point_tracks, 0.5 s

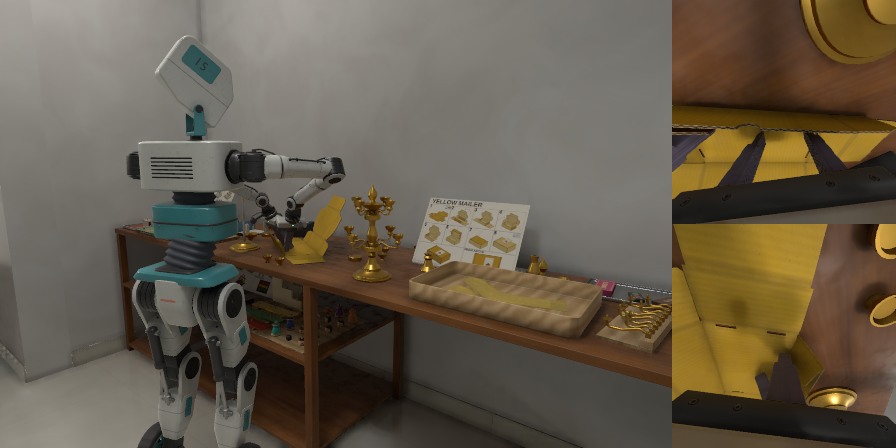R -227 112 2002, -21 79 58, -94 0 -34, 0. L -238 101 2123, 41 82 40, -53 -14 83, 69. Base. Camera 483, 0 -99 -17
0: (289.6, 226.8, 1.933)
1: (287.9, 247.2, 2.005)
2: (283.6, 247.3, 1.998)
10: (274.9, 223.5, 2.074)
11: (282.3, 242.0, 2.160)
12: (290.4, 245.3, 2.085)
base: (0.000, 0.000, 0.000)

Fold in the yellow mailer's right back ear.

0: (291.5, 210.3, 1.899)
1: (292.5, 232.4, 1.969)
2: (288.0, 232.1, 1.967)
10: (274.9, 226.0, 2.077)
11: (282.1, 244.4, 2.162)
12: (290.2, 247.9, 2.088)
